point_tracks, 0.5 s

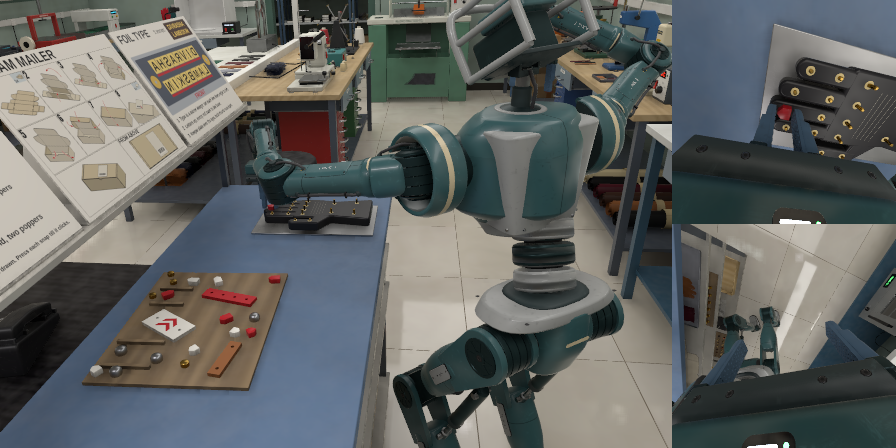R 524 -360 1464, 5 90 43, 90 -23 38, 110. L -184 -57 1532, 5 91 42, 99 2 -15, 23. Base. Camera 646, -5 -90 -43
0: (535.3, 42.1, 1.413)
1: (511.6, 92.0, 1.439)
2: (548.4, 85.7, 1.489)
10: (265.4, 161.8, 1.482)
11: (277.0, 202.7, 1.529)
12: (262.2, 202.5, 1.535)
base: (0.000, 0.000, 0.000)

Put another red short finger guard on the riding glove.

0: (535.3, 42.1, 1.413)
1: (511.7, 92.1, 1.439)
2: (548.4, 85.7, 1.489)
10: (262.6, 161.5, 1.411)
11: (275.4, 204.8, 1.455)
12: (258.7, 203.7, 1.467)
